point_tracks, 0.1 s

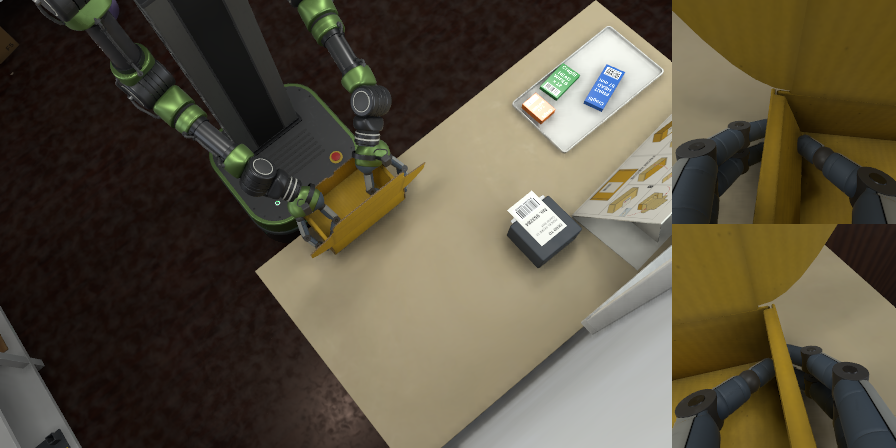R -24 46 1565, 45 86 25, -88 47 -6, 3, tips 0 -14 143, 12 5 146, -12 7 147. L 146 -84 1580, 53 71 46, -77 63 -9, 20, tips 0 19 143, 12 -18 146, -12 -19 146. Base. Camera 2334, -14 -31 -94
0: (303.1, 199.4, 1.535)
1: (329.5, 239.4, 1.566)
2: (321.2, 243.8, 1.564)
3: (0.000, -0.014, 0.143)
4: (0.012, 0.005, 0.146)
5: (-0.012, 0.007, 0.147)
10: (369.3, 152.7, 1.526)
11: (387.6, 194.5, 1.579)
12: (399.8, 184.4, 1.582)
13: (0.000, 0.019, 0.143)
14: (0.012, -0.018, 0.146)
15: (-0.012, -0.019, 0.146)
base: (0.000, 0.000, 0.000)

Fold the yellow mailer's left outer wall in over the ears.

0: (303.1, 199.8, 1.547)
1: (329.0, 239.5, 1.578)
2: (322.0, 243.4, 1.577)
3: (0.000, 0.001, 0.136)
4: (0.012, -0.010, 0.138)
5: (-0.012, -0.010, 0.138)
10: (370.0, 152.9, 1.526)
11: (390.7, 192.7, 1.579)
12: (398.2, 186.5, 1.581)
13: (0.000, 0.009, 0.139)
14: (0.012, -0.001, 0.139)
15: (-0.012, -0.002, 0.139)
